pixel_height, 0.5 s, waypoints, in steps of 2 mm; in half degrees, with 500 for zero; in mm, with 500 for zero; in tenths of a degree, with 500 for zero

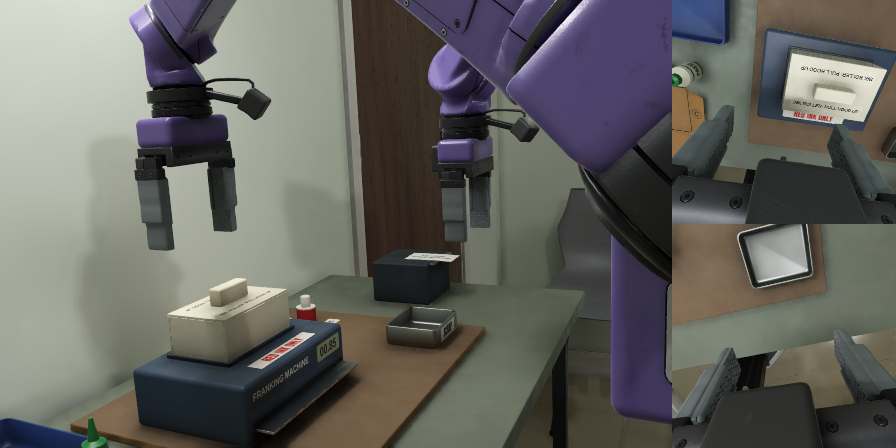R 175 170 910, 0 100 0, 49 0 87, 94. L -164 117 715, 0 100 0, 49 0 87, 94. Base. Camera 1154, -1 17 99, 100 7 0

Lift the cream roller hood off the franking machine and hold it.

R467225492 L230254496500497500500 B500500500
